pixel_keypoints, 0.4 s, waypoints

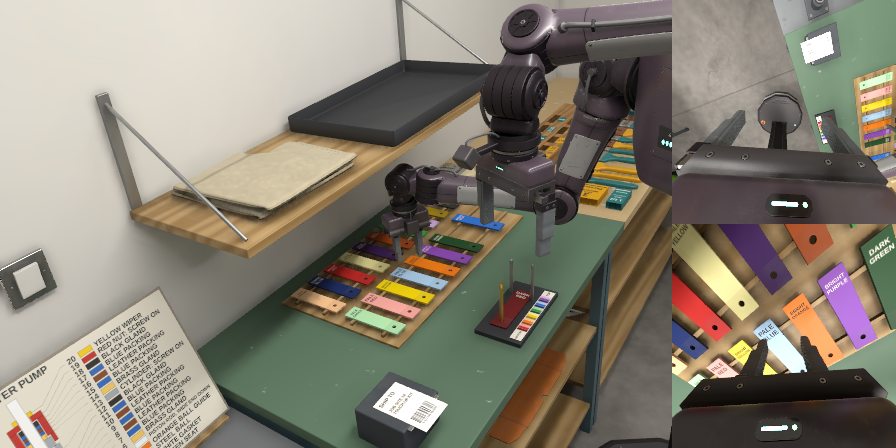R 188 76 1595, 14 88 46, 93 -27 24, 47. L 260 9 901, 13 87 47, -45 -37 82, 110. Base. Camera 909, -13 -87 -47

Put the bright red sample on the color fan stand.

R540467542538532536551519547 L675395500647485500707534500 B500500500
